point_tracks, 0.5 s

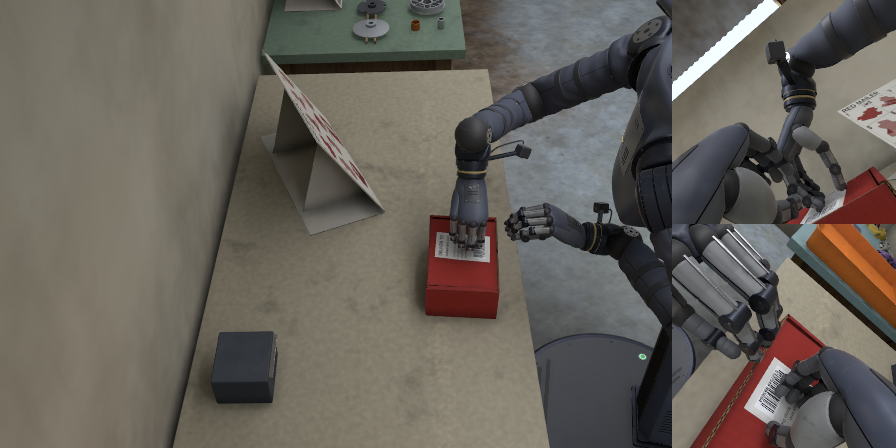R 296 24 1615, 7 62 78, -9 78 -62, 27, tips 15 27 124, 21 68 126, 4 69 126, -12 68 122, -27 70 110. L 369 12 1572, -88 27 38, 46 67 58, 21, tips 15 -29 124, 21 -64 125, 4 -65 125, -12 -65 121, -28 -67 109. Base. Camera 1251, -7 -72 -69
0: (478.2, 197.4, 1.522)
1: (473.7, 225.5, 1.630)
2: (474.1, 242.9, 1.601)
3: (0.015, 0.027, 0.124)
4: (0.021, 0.068, 0.126)
5: (0.004, 0.069, 0.126)
6: (-0.012, 0.068, 0.122)
7: (-0.027, 0.070, 0.110)
10: (571.1, 213.0, 1.526)
11: (516.2, 235.5, 1.584)
12: (509.9, 222.5, 1.560)
13: (0.015, -0.029, 0.124)
14: (0.021, -0.064, 0.125)
15: (0.004, -0.065, 0.125)
16: (-0.012, -0.065, 0.121)
17: (-0.028, -0.067, 0.109)
base: (0.000, 0.000, 0.000)

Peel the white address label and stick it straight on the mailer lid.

0: (481.0, 199.5, 1.525)
1: (476.8, 226.4, 1.634)
2: (477.3, 244.8, 1.604)
3: (0.015, 0.025, 0.124)
4: (0.022, 0.072, 0.126)
5: (0.004, 0.069, 0.125)
6: (-0.012, 0.070, 0.122)
7: (-0.027, 0.072, 0.110)
10: (571.0, 213.2, 1.526)
11: (516.3, 236.1, 1.584)
12: (509.6, 222.3, 1.559)
13: (0.014, -0.027, 0.124)
14: (0.021, -0.067, 0.125)
15: (0.004, -0.068, 0.125)
16: (-0.012, -0.068, 0.121)
17: (-0.028, -0.070, 0.109)
